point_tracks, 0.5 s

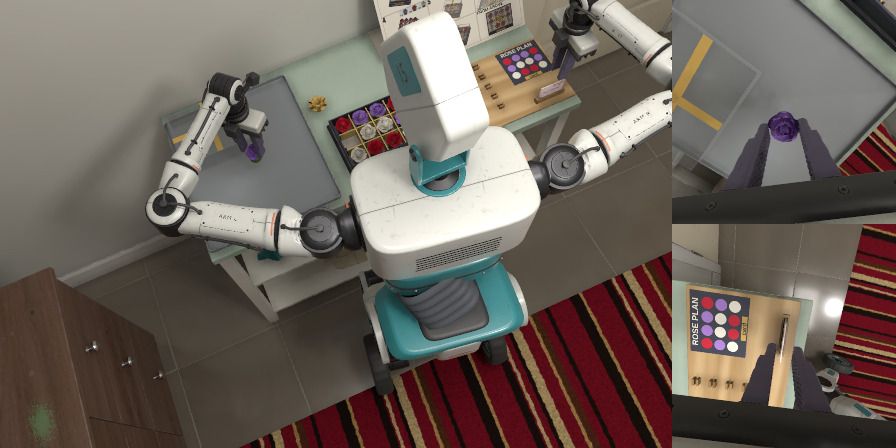R 573 -395 1558, 10 39 92, 38 83 -40, 22. L -215 -193 1561, 10 39 91, 92 31 -23, 40. Base. Camera 1461, -11 -39 -92
0: (570.3, 37.7, 1.448)
1: (554.2, 62.9, 1.566)
2: (562.9, 75.0, 1.549)
10: (239.9, 122.4, 1.451)
11: (261.6, 151.1, 1.554)
12: (240.9, 144.6, 1.568)
base: (0.000, 0.000, 0.000)

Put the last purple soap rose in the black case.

10: (290.1, 108.1, 1.451)
11: (308.2, 137.3, 1.554)
12: (288.6, 131.5, 1.567)
